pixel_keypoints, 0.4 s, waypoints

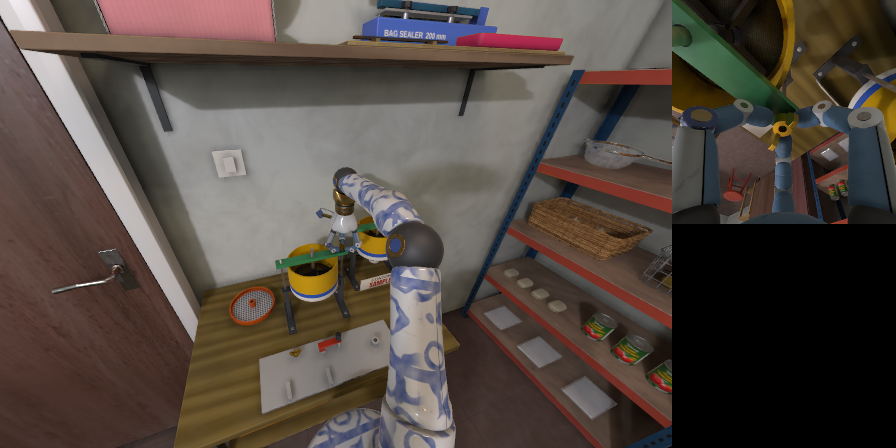R 23 87 788, -2 85 53, 84 -27 47, 22, tips 0 -21 133, 16 10 133, -15 8 132. Base. Camera 1622, 0 -85 -53

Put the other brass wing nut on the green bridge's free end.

R507492500499540496512532504t500495500i505504500m493504500 B500500500
